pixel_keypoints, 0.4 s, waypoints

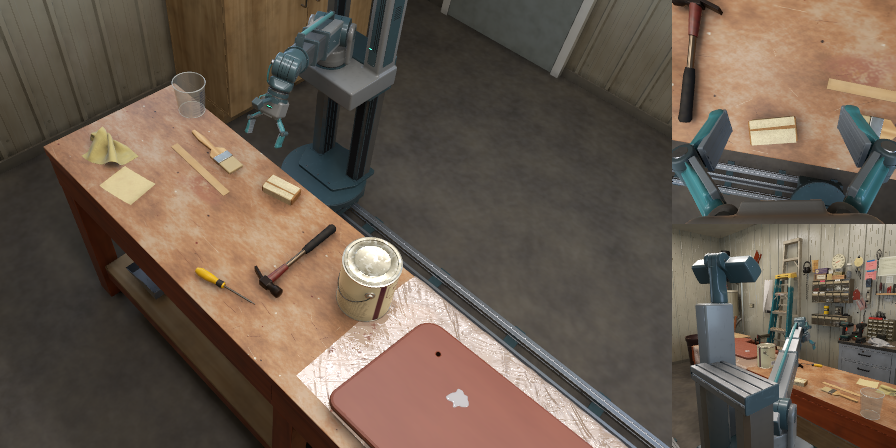R -221 -253 1763, -35 86 37, -84 -46 28, 96. Base. Camera 2383, 9 -62 -78

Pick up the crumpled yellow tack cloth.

R393313525391379523367350529
